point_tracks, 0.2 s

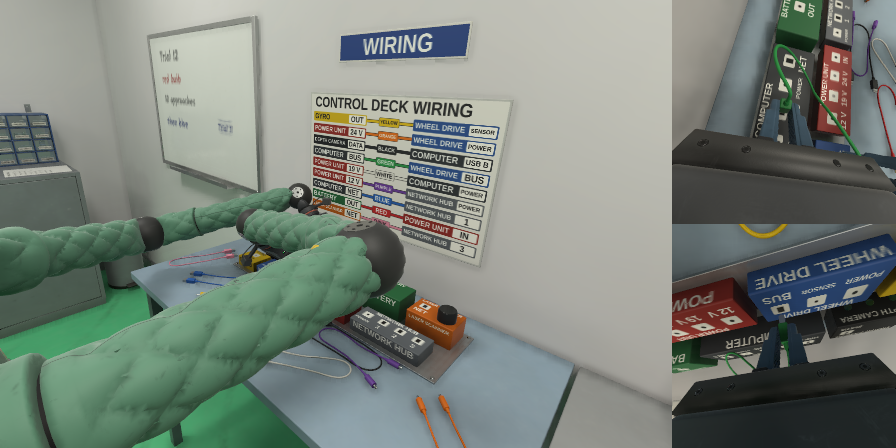R -141 122 1109, 40 57 71, -73 -26 63, 12. L -21 83 1150, 49 85 -20, -68 23 -70, 14. Base. Camera 587, 4 -94 -34
0: (269.2, 241.3, 1.024)
1: (293.2, 263.6, 1.099)
2: (286.5, 260.3, 1.119)
10: (310.7, 217.3, 1.173)
11: (324.8, 250.1, 1.138)
12: (332.0, 247.1, 1.161)
base: (0.000, 0.000, 0.000)

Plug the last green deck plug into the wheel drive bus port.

0: (268.3, 243.8, 1.022)
1: (291.5, 264.2, 1.104)
2: (287.3, 262.1, 1.116)
10: (311.3, 217.6, 1.174)
11: (326.6, 250.0, 1.143)
12: (330.8, 248.2, 1.157)
